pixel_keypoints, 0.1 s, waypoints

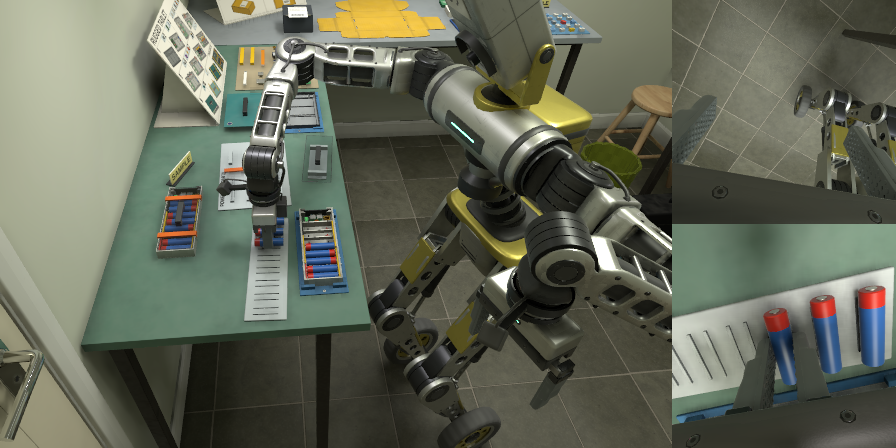R -150 34 1096, -3 73 68, -6 -68 73, 17. L 224 178 644, -2 73 68, -46 -61 65, 110. Base. Camera 1623, 2 -73 -68

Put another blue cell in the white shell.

R427449487432516493431507482 L697616499637646499704764500 B500500500
